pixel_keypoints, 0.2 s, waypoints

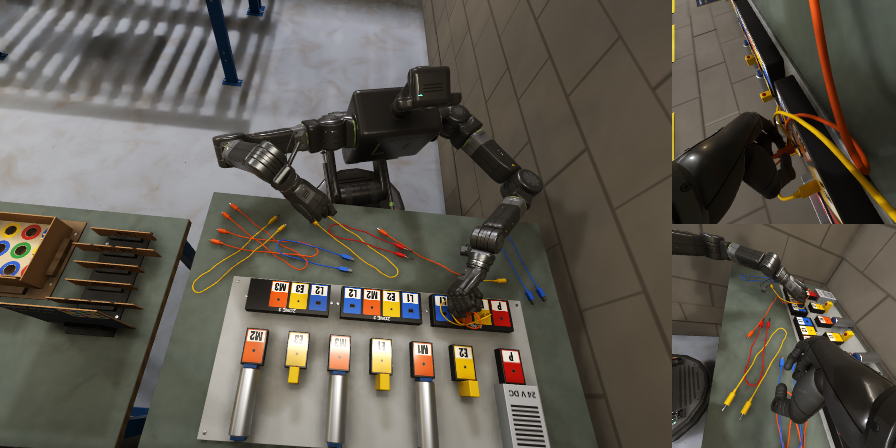R -47 -43 880, 7 27 96, 83 52 -20, 12, tips 17 28 107, 18 66 108, 6 43 74, -10 41 66, -21 39 59. L 362 257 873, 24 97 -6, 96 -23 15, 0, tips 19 -36 106, 19 -57 107, 7 -45 63, -10 -43 56, -22 -42 51. Base. Camera 1742, 8 -47 -88

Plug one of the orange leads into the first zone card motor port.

R476451500476470501488480499t500500500m500500500r500500500l499500500 L619576504632639503629640504t501477484i505523484m500500500r500500500l501501501
